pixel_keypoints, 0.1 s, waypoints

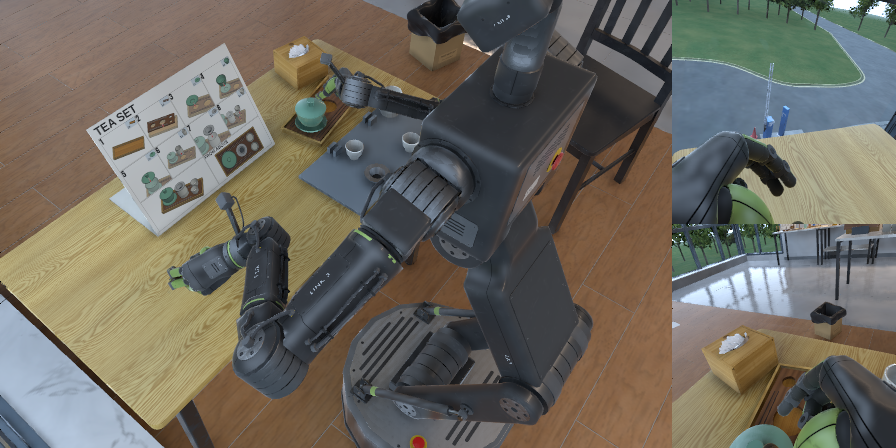R -34 -359 1585, -62 18 76, 45 -71 54, 16, tips 15 25 124, 16 69 125, 7 43 73, -10 41 64, -22 40 57. L -308 86 1207, -54 6 84, 67 -57 47, 31, tips 15 -24 124, 24 -70 125, 6 -70 125, -10 -40 66, -21 -39 60. Base. Camera 1158, 1 -62 -78

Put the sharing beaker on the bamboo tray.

R515275500483305501488295498t500500500i500500500m500500501r500500502l500500501 L370562500360549501339573499t500500500i500500500m501500500r500500500l500500500 B500500500
